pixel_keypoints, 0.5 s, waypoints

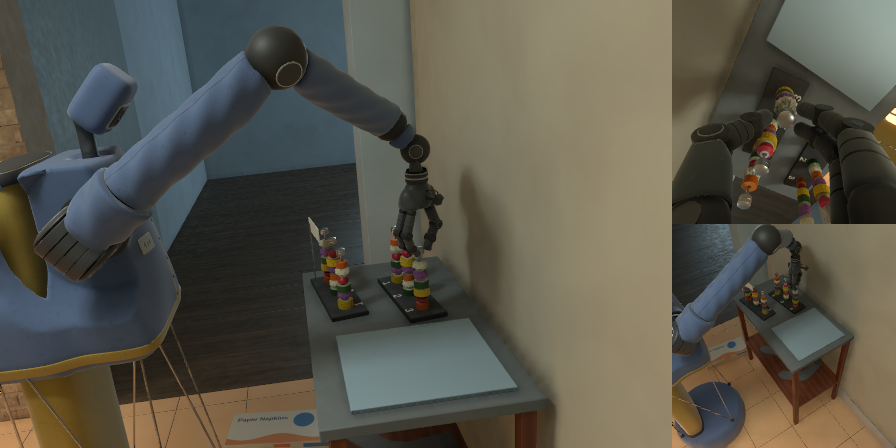R 228 59 1496, 9 95 30, -83 24 -51, 29, tips 0 -27 177, 15 25 178, -15 25 178. Base. Camera 736, -9 -95 -31

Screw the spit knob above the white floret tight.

R579466501580525508584534494t500500500i500500500m500500500 B500500500
